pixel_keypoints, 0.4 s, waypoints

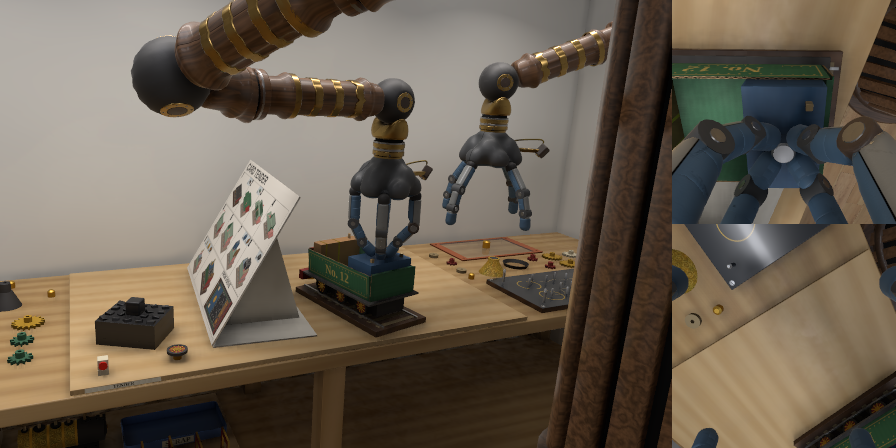R 330 -27 1289, -5 97 25, -79 12 -60, 195, tips 0 -107 179, 107 0 179, 0 107 179, -107 0 179. L 88 47 1128, -5 97 25, 99 8 -11, 14, tips 0 17 178, 17 0 179, 0 -17 179, -17 1 179. Base. Camera 479, 5 -97 -25

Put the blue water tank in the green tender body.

R652401500674473498614489502t500500500i500500500m500500500r500500500 L548454501548544502539542501t500490495i481498490m500518490r518499490 B500500500
